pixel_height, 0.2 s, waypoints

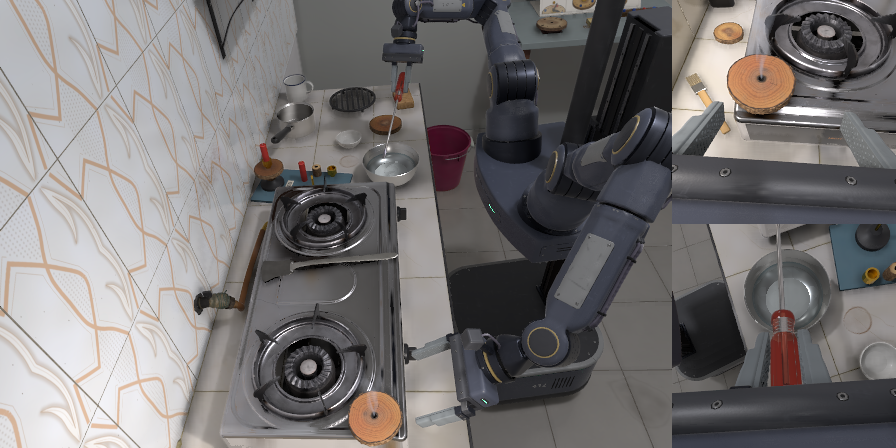R 112 689 1277, -16 85 -51, -95 0 30, 25. L 63 764 391, -82 57 5, 6 1 100, 110. Base. Camera 932, -8 69 72, 99 11 0

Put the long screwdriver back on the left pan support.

R397096246495502501475 L418395186498499501500 B501500500
